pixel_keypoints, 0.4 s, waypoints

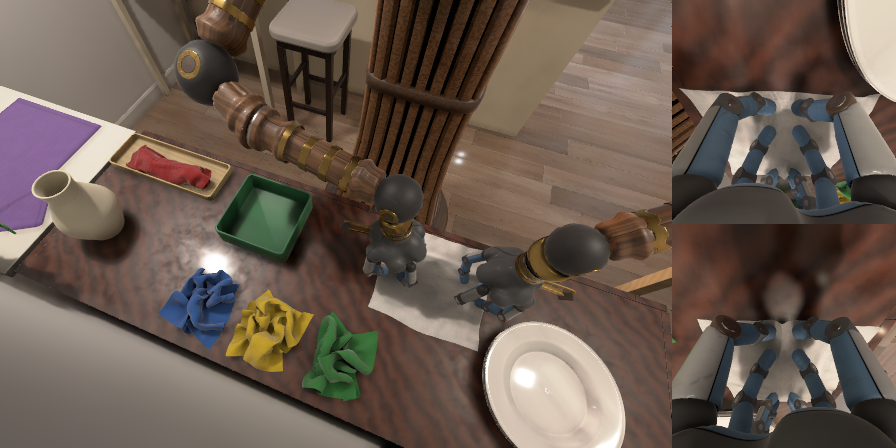R 142 100 769, 13 50 85, 89 -44 12, 39, tips 0 -28 177, 29 0 178, 0 30 179, -30 0 179. L 324 158 742, -17 42 89, 43 85 -31, 38, tips 0 27 177, 28 0 178, 0 -31 179, -30 0 179. Base. Camera 745, 2 -47 -88

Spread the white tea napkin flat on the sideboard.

R557527502544570501568550503t500490504i506499503m500500500r500500500 L669580503645620499627579505t500514505i510500504m500500500r500500500 B500500500
